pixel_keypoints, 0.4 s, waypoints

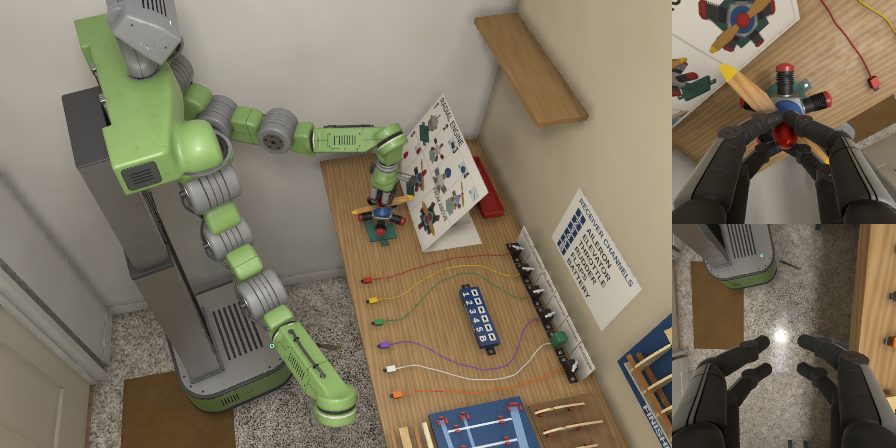R -13 458 1296, -5 37 93, 97 -20 14, 30, tips 18 -23 146, 18 23 147, -18 23 147, -18 -23 147. L 142 -73 1569, 0 59 81, -46 72 -52, 0, tips 20 6 145, 18 -7 147, -18 -6 146, -18 5 146. Base. Camera 2195, -1 -59 -81

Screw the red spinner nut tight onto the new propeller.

R496770500482778499505770500t500499500i500501500m500500500r500500500 L549423499543469496549456501t499513502i500489500m500489501r500514501 B500500500
